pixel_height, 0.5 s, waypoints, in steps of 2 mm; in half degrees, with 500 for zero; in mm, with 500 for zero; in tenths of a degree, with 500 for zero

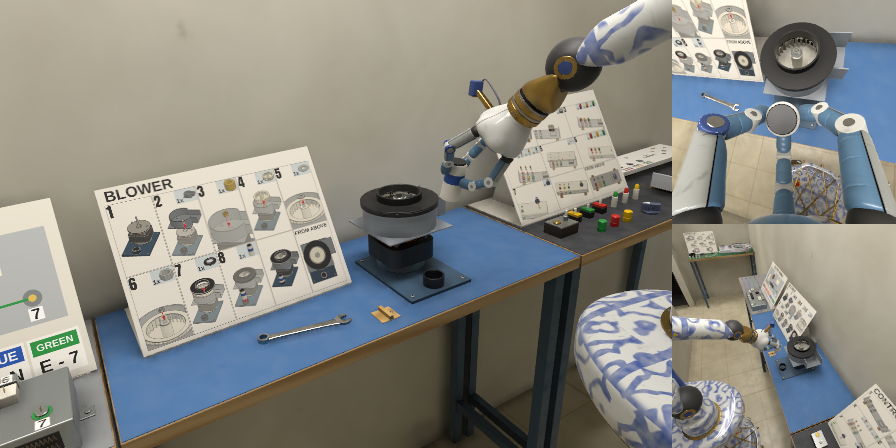R 199 282 857, -52 74 44, 85 46 23, 31, tips 0 -26 146, 23 12 146, -17 9 145. Base. Camera 1351, -3 39 92, 100 7 0

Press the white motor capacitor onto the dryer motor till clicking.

R458184523500500500485t501515494i484483489m503496498
